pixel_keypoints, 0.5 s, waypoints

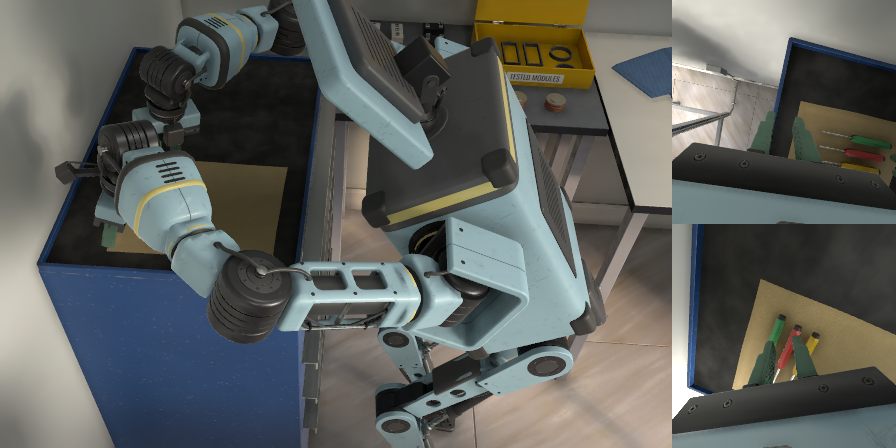R -326 -124 1385, -19 64 74, 85 -26 45, 24. L -377 15 1218, -34 63 70, 6 -72 69, 26. Base. Camera 1961, 3 -68 -73

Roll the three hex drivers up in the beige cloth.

R321325521304398514314381519 L290432557277482550270510551
